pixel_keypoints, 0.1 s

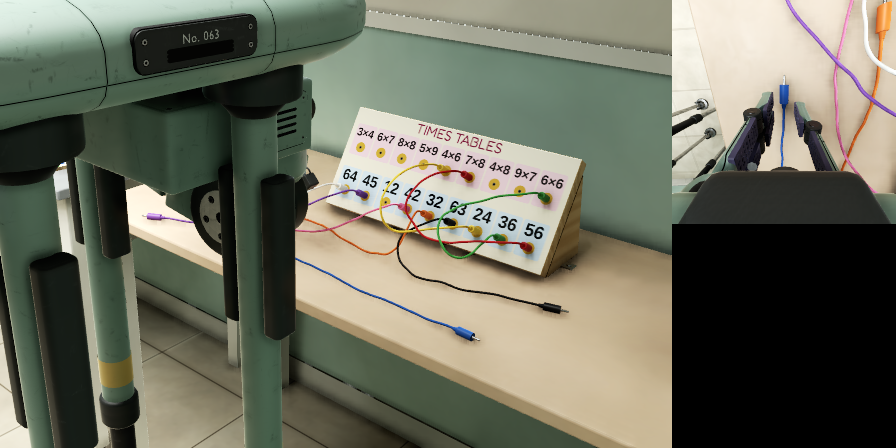R -120 -1 1447, -17 84 51, 68 -27 68, 26. Base. Camera 636, 3 -92 -40

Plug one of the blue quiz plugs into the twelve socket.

R445434507427521507445511507 B500500500
